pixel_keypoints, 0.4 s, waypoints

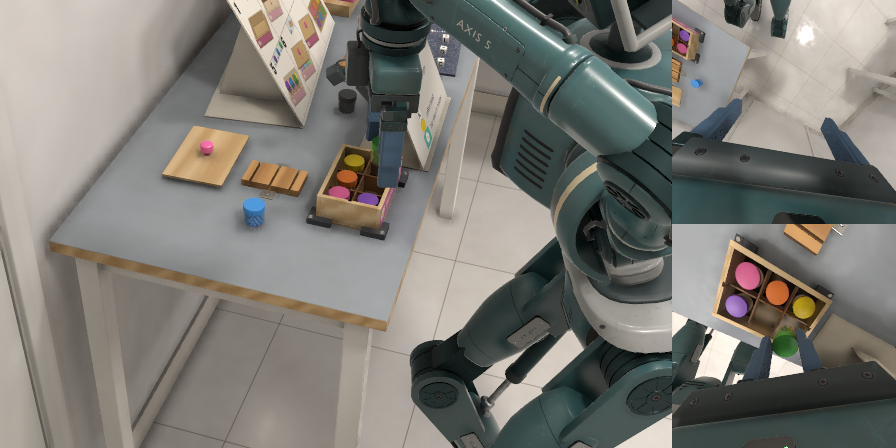R 71 -141 1607, -7 77 63, -42 -59 68, 34. L 50 -88 1020, -5 77 64, 5 64 -76, 110. Base. Camera 1024, 5 -77 -64

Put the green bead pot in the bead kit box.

R550280506546377513541367499 L556229500 B500500500
